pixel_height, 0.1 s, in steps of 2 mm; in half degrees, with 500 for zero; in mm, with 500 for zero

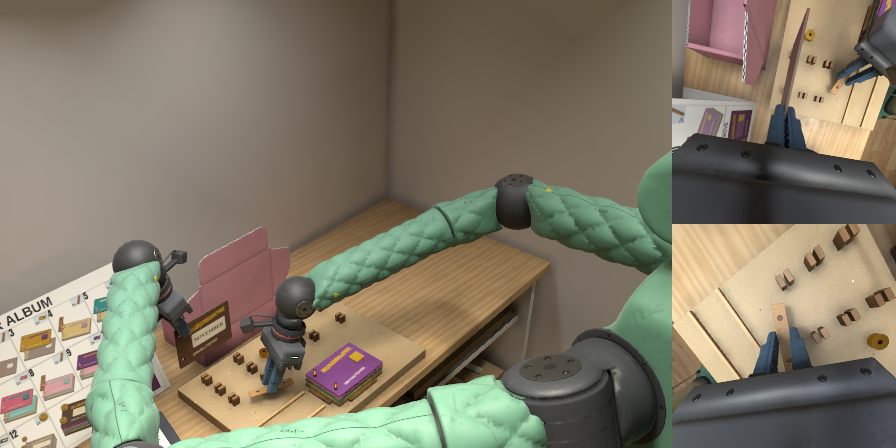R -156 1061 1157, -31 94 -15, -44 0 90, 17. L -329 934 1181, 23 94 25, 74 0 -67, 2. Camera 1942, -1 51 86, 100 2 0

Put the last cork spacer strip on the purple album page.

R275381443500518500483 L181329504500500500498
